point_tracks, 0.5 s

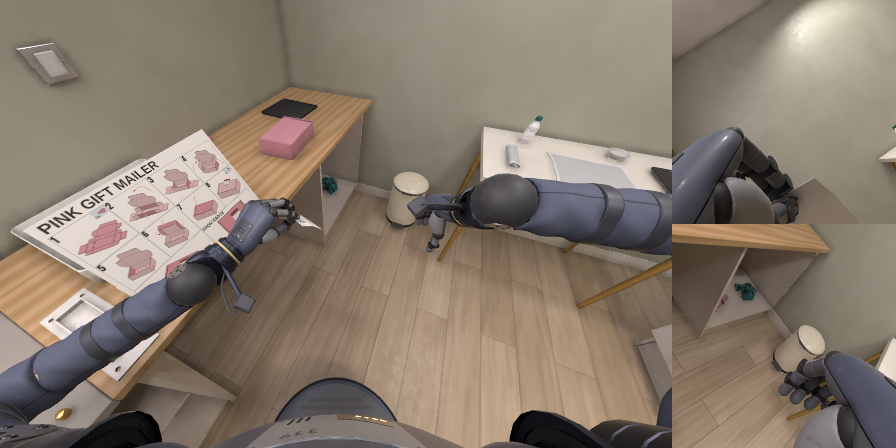R 206 21 515, 0 66 75, -1 -75 66, 62, tips 15 8 124, 21 86 125, 4 85 126, -13 86 121, -27 87 110. L -96 -13 501, 52 -15 84, -33 87 36, 0, tips 14 -42 123, 19 -52 125, 4 -53 125, -12 -46 120, -28 -50 109. Base. Head 0 49. Camera 1373, 0 -66 -75
0: (443.8, 192.2, 0.425)
1: (429.9, 246.8, 0.488)
2: (420.2, 219.0, 0.542)
3: (0.015, 0.008, 0.124)
4: (0.021, 0.086, 0.125)
5: (0.004, 0.085, 0.126)
6: (-0.013, 0.086, 0.121)
7: (-0.027, 0.087, 0.110)
10: (246.1, 225.9, 0.401)
11: (290.8, 221.2, 0.505)
12: (293.1, 213.3, 0.498)
13: (0.014, -0.042, 0.123)
14: (0.019, -0.052, 0.125)
15: (0.004, -0.053, 0.125)
16: (-0.012, -0.046, 0.120)
17: (-0.028, -0.050, 0.109)
base: (0.000, 0.000, 0.000)
head: (-0.001, 0.849)

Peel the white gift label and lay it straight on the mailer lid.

0: (443.4, 192.1, 0.424)
1: (429.6, 246.8, 0.487)
2: (419.9, 218.9, 0.541)
3: (0.015, 0.009, 0.125)
7: (-0.027, 0.090, 0.109)
10: (245.9, 226.0, 0.400)
11: (290.7, 221.2, 0.505)
12: (293.0, 213.4, 0.497)
13: (0.018, -0.055, 0.118)
14: (0.019, -0.039, 0.120)
15: (0.004, -0.048, 0.122)
base: (-0.001, 0.000, -0.240)
